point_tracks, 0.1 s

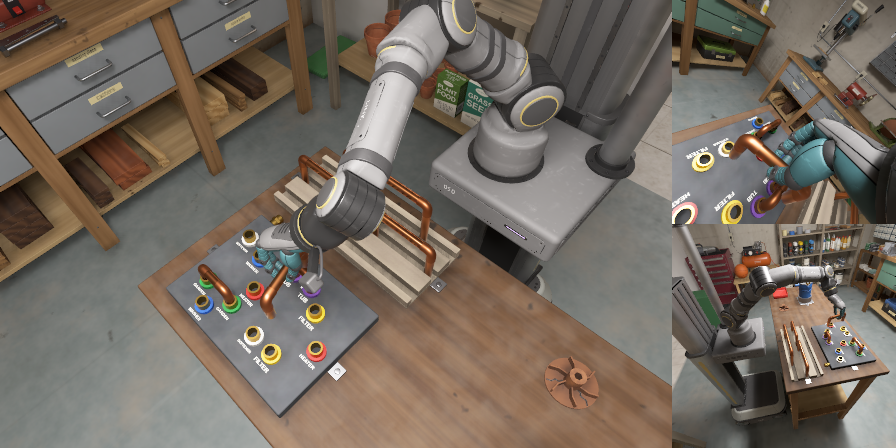R -80 73 708, 1 66 75, -87 -37 33, 10, tips 13 27 105, 18 49 105, 4 49 105. Base. Camera 768, -6 -58 -81
0: (273.0, 218.1, 0.617)
1: (289.9, 275.5, 0.703)
2: (273.5, 267.5, 0.713)
3: (0.013, 0.027, 0.105)
4: (0.018, 0.049, 0.105)
5: (0.004, 0.049, 0.105)
base: (0.000, 0.000, 0.000)

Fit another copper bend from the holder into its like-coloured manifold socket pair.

0: (275.3, 249.6, 0.614)
1: (286.8, 301.9, 0.702)
2: (277.0, 294.5, 0.710)
3: (0.014, 0.046, 0.098)
4: (0.017, 0.039, 0.102)
5: (0.004, 0.042, 0.101)
